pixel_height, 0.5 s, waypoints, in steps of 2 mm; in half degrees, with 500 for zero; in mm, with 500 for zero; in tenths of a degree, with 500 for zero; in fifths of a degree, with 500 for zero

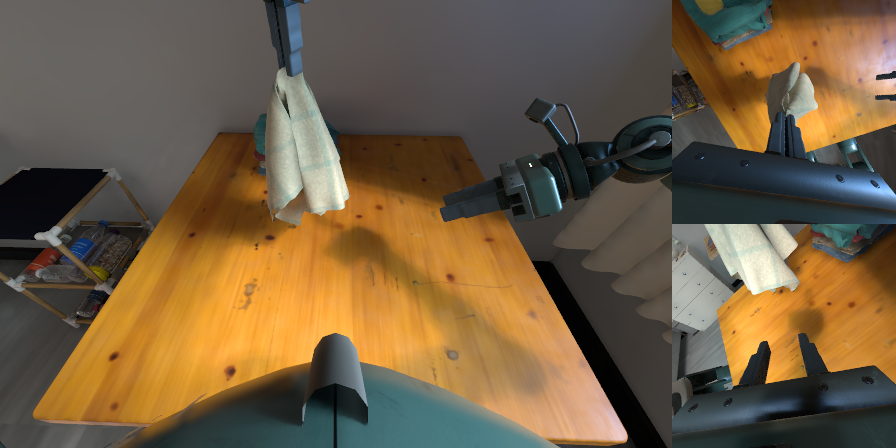R 174 283 311, -80 57 19, 40 27 87, 40. L -57 110 387, 1 99 13, 78 7 -62, 2. Base. Head 0 46. Camera 1208, 0 72 70, 100 0 0

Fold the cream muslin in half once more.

R460196467522489523500 L272040562505538503502 B500500500
